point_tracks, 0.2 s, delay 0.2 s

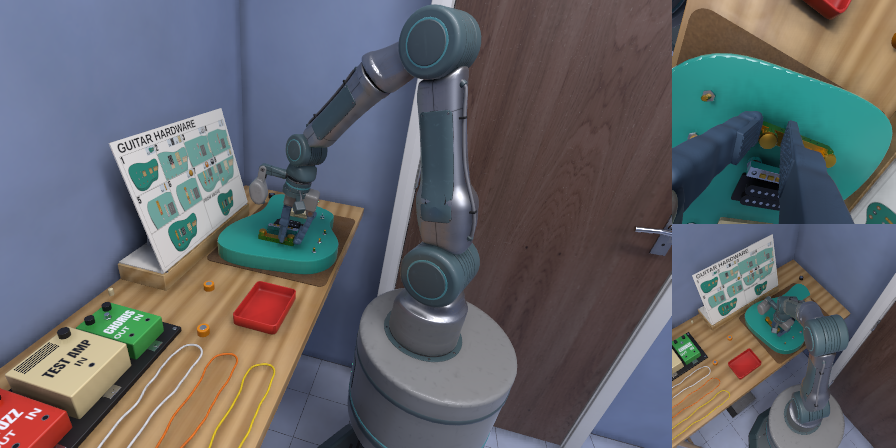R -136 34 980, -27 84 47, -96 -27 -6, 25. Base. Camera 575, 9 -88 -47
0: (293.9, 196.4, 0.923)
1: (292.2, 237.7, 0.981)
2: (276.1, 233.3, 0.978)
base: (0.000, 0.000, 0.000)

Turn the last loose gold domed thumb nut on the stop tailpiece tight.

0: (295.2, 195.2, 0.931)
1: (293.2, 236.3, 0.989)
2: (277.5, 231.9, 0.986)
